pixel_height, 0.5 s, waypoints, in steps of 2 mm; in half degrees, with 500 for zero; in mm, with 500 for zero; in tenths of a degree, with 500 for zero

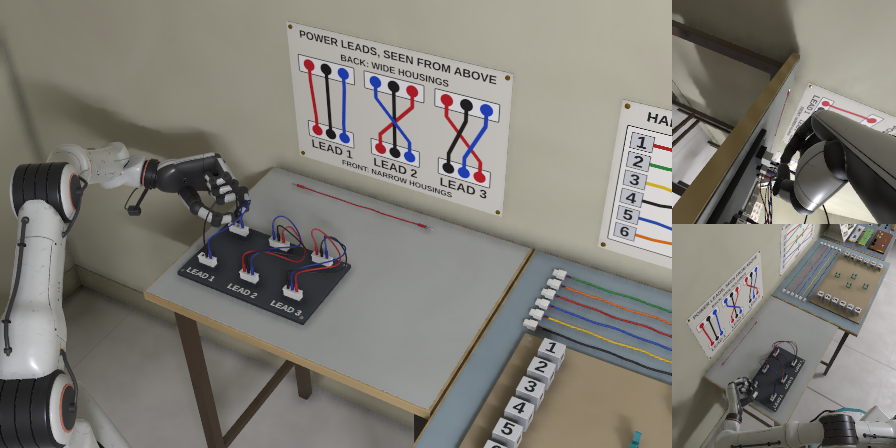R -276 1187 1458, 67 30 -67, 71 1 71, 0, tips 24 56 155, 26 77 157, 10 64 89, -15 61 79, -31 59 72. Base. Camera 2030, -4 64 77, 100 6 0

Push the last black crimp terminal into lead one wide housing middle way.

R237218419503500497500t505524486i505478486m500500500r500500500l501500500
